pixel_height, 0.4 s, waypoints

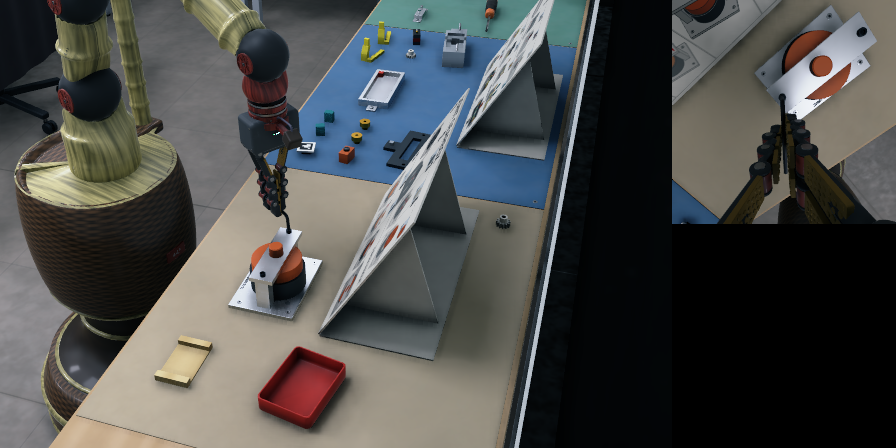R -122 813 1153, 1 100 -1, -82 0 -57, 4. Base. Camera 933, -1 60 80, 100 2 0

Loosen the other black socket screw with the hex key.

R277193132501522501496 B500500500
